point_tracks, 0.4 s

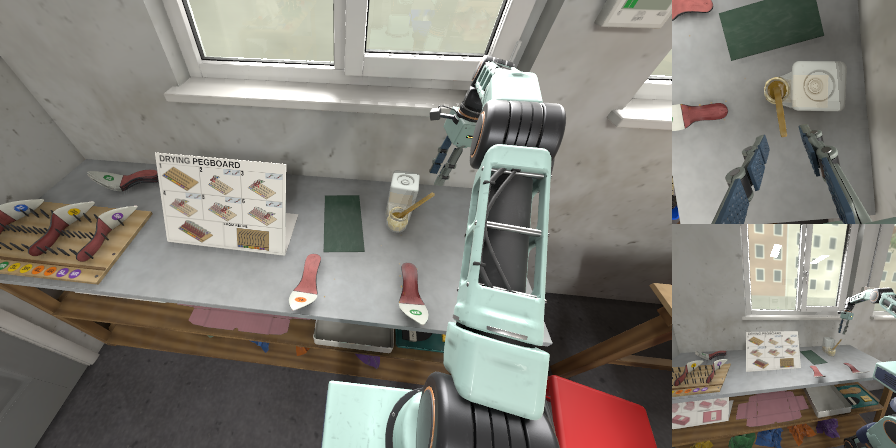R 308 -154 827, -15 65 74, -3 -75 66, 46. Base. Head 6 49. Camera 763, 0 -66 -75
0: (456.4, 136.8, 0.738)
1: (440.3, 179.1, 0.805)
2: (434.3, 165.3, 0.849)
base: (0.000, 0.000, 0.000)
head: (0.101, 0.852)

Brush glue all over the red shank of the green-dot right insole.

0: (451.1, 150.3, 0.773)
1: (435.5, 189.1, 0.841)
2: (431.6, 178.3, 0.878)
head: (0.098, 0.850)
